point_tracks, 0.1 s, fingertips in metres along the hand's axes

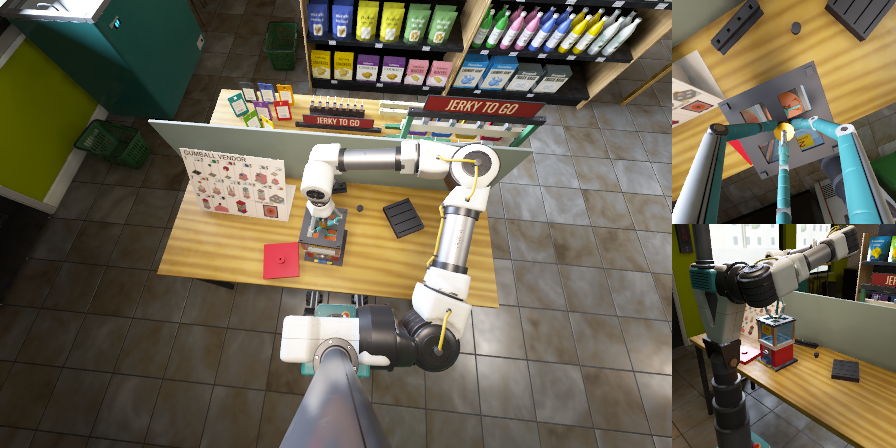R -45 -1 909, 0 36 93, 46 83 -32, 24, tips 0 -18 198, 16 9 199, -16 9 199. Base. Camera 1125, 0 -36 -93
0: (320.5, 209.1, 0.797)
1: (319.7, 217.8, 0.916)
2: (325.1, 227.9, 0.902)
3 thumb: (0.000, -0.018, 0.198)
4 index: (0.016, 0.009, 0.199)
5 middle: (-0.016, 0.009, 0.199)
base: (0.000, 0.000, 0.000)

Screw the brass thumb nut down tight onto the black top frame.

0: (320.6, 209.2, 0.797)
1: (320.7, 219.6, 0.913)
2: (324.1, 226.2, 0.904)
3 thumb: (0.000, -0.001, 0.193)
4 index: (-0.006, -0.001, 0.190)
5 middle: (0.007, -0.004, 0.189)
